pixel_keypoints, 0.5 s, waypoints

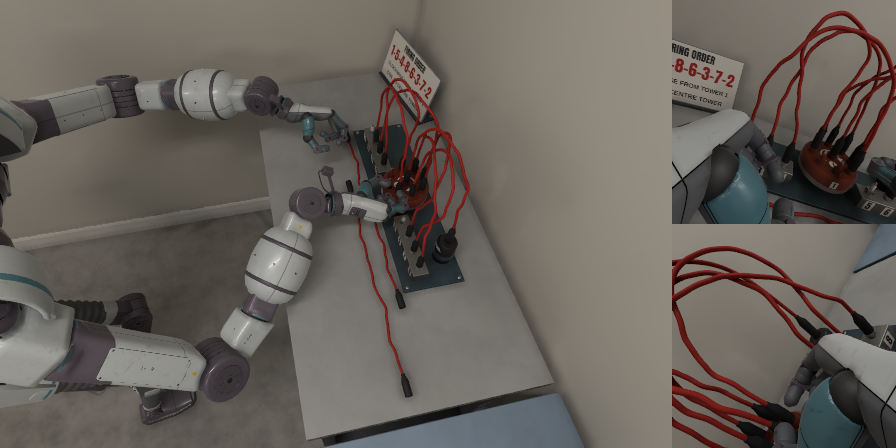R 159 -98 1120, 64 -50 59, 72 65 -23, 10, tips 24 37 133, 26 80 135, 9 54 93. L -6 -219 1210, 44 88 17, -84 47 -25, 9, tips 24 -37 134, 26 -80 135, 9 -54 93. Base. Camera 1835, 0 -53 -85

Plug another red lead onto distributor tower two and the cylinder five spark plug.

R530545368543524413551530412t500500500i500500500m500500500 L493351450498408500504406494t500500500i500500500m500500501 B500500500
